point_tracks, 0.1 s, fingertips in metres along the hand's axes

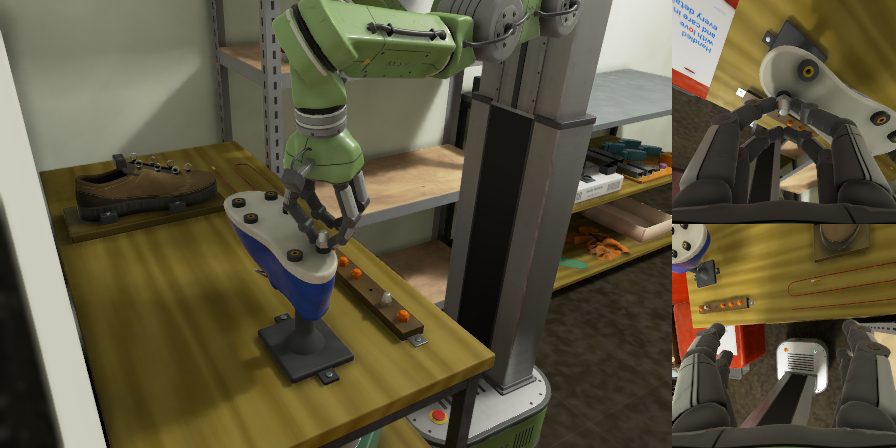R -35 -307 1158, -19 98 0, -45 -9 89, 126, tips 18 -74 147, 18 74 147, -18 74 147, -18 -74 147. L -9 7 724, 5 80 59, -90 -22 37, 11, tips 18 13 147, 18 -14 147, -18 -6 143, -18 6 143. Base. Camera 538, 2 -88 -47
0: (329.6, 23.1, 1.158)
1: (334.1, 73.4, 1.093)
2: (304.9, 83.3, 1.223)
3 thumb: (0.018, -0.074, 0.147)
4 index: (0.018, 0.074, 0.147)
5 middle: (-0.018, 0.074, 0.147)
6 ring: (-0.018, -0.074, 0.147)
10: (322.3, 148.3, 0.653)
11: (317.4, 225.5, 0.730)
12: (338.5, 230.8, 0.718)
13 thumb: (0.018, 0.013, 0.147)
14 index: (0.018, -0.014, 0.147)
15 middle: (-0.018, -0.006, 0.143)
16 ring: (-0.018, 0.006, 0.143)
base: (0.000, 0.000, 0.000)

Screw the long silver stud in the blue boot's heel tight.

0: (329.6, 23.1, 1.158)
1: (334.1, 73.5, 1.093)
2: (304.8, 83.2, 1.223)
10: (321.3, 148.1, 0.653)
11: (326.2, 226.7, 0.727)
12: (336.6, 232.1, 0.715)
13 thumb: (0.018, -0.002, 0.140)
14 index: (0.018, 0.007, 0.138)
15 middle: (-0.018, 0.006, 0.138)
16 ring: (-0.018, -0.005, 0.138)
